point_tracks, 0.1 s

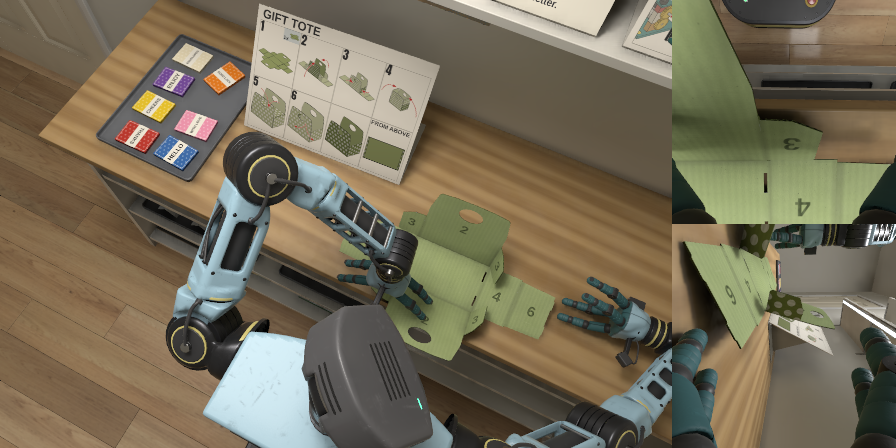R 494 157 1094, -89 -40 21, -2 -44 -90, 112, tips 19 -66 131, 19 66 131, -19 66 131, -19 -66 131. L 104 144 1147, -1 42 91, -90 -41 18, 112, tips 19 94 113, 19 -92 115, -19 -92 115, -19 95 113. Base. Camera 1929, 1 -42 -91
0: (636.3, 325.1, 1.069)
1: (565.0, 308.9, 1.153)
2: (590.2, 289.1, 1.034)
3: (0.019, -0.066, 0.131)
4: (0.019, 0.066, 0.131)
5: (-0.019, 0.066, 0.131)
6: (-0.019, -0.066, 0.131)
10: (389.3, 271.2, 1.039)
11: (355.8, 277.2, 1.159)
12: (411.8, 303.6, 1.136)
13: (0.019, 0.094, 0.113)
14: (0.019, -0.092, 0.115)
15: (-0.019, -0.092, 0.115)
16: (-0.019, 0.095, 0.113)
base: (0.000, 0.000, 0.000)

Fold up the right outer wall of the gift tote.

0: (621.8, 319.3, 1.074)
1: (551.8, 303.6, 1.158)
2: (575.4, 283.3, 1.039)
3: (0.018, -0.066, 0.131)
10: (388.2, 273.7, 1.043)
11: (354.9, 279.5, 1.163)
12: (410.6, 305.9, 1.140)
14: (0.019, -0.094, 0.113)
15: (-0.019, -0.094, 0.113)
